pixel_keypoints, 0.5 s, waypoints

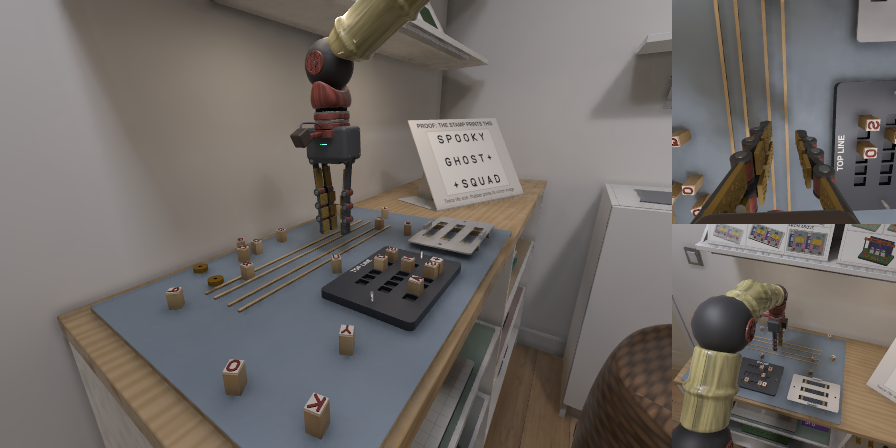R 1 -3 607, 5 95 31, 80 15 -58, 28. Camera 261, -3 -95 -31

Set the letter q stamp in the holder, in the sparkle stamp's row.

R439405635436485624452489631
